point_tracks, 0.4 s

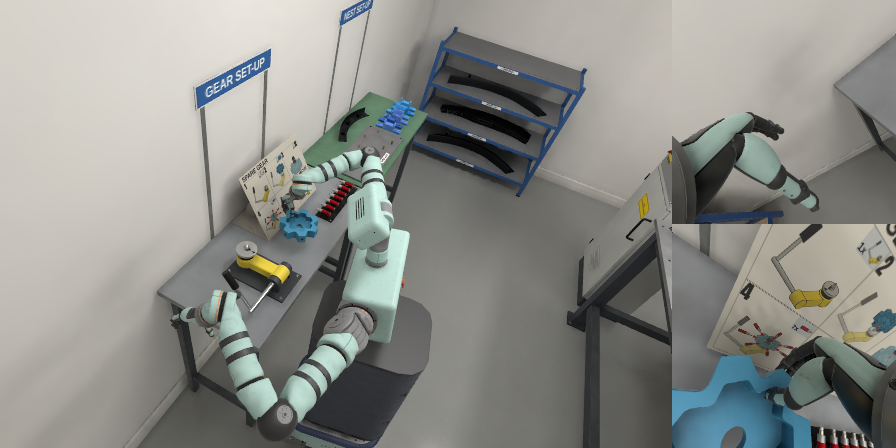R -196 -45 1724, 3 83 55, -65 -40 64, 21, tips 13 22 105, 17 55 105, 3 55 104. L -393 291 1140, -15 70 69, 96 28 -8, 81, tips 13 10 103, 18 -89 104, 3 -89 105. Base. Camera 1301, 15 -70 -69
0: (285.6, 187.1, 1.657)
1: (291.1, 214.2, 1.711)
2: (285.5, 210.5, 1.737)
3: (0.013, 0.022, 0.105)
4: (0.017, 0.055, 0.105)
5: (0.003, 0.055, 0.104)
10: (189.5, 303.1, 1.057)
11: (210.4, 333.2, 1.137)
12: (176.7, 322.2, 1.144)
13: (0.013, 0.010, 0.103)
14: (0.018, -0.089, 0.104)
15: (0.003, -0.089, 0.105)
base: (0.000, 0.000, 0.000)

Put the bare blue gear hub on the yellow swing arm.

0: (266.7, 186.1, 1.584)
1: (273.1, 214.4, 1.634)
2: (269.5, 212.3, 1.652)
3: (0.016, 0.048, 0.094)
4: (0.017, 0.038, 0.099)
5: (0.003, 0.047, 0.101)
10: (189.3, 303.3, 1.056)
11: (210.3, 333.4, 1.136)
12: (176.6, 322.4, 1.144)
